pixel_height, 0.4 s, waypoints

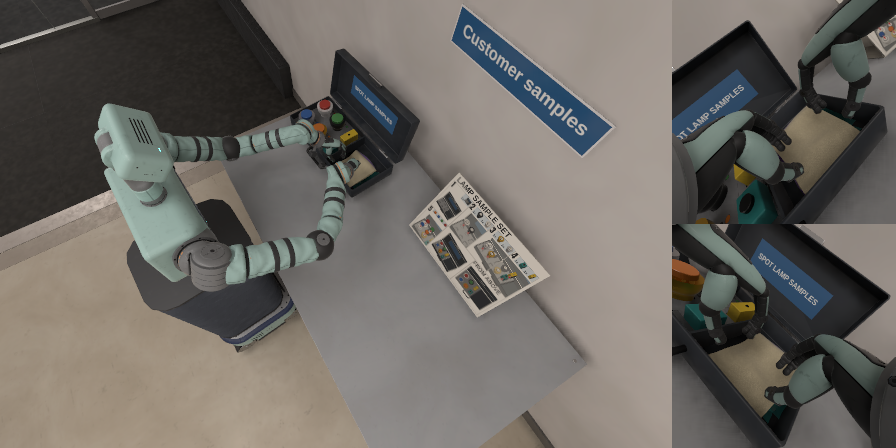R 36 1103 769, -6 97 24, 67 -13 73, 27, tips 12 19 104, 18 59 105, 3 60 105. L -10 1106 840, 21 97 -15, -92 14 -37, 28, tips 13 -19 105, 18 -60 105, 3 -60 105. Base. Camera 1207, -1 90 44, 100 2 0

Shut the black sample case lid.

R346169135501500500501t500500500i500500500m500500500 L332152136501501500499t500500500i500500500m500500500 B500500500
